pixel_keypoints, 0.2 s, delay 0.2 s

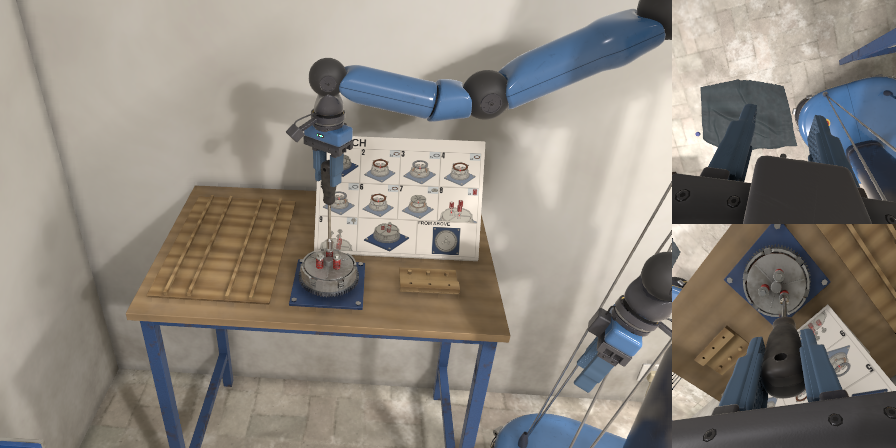R -17 -103 1292, 0 83 56, -79 -34 50, 31. L 430 255 1022, -35 79 51, 42 -35 83, 50. Base. Camera 920, 1 -83 -56

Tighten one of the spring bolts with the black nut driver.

R492345495501426499483419491 L789647500 B500500500
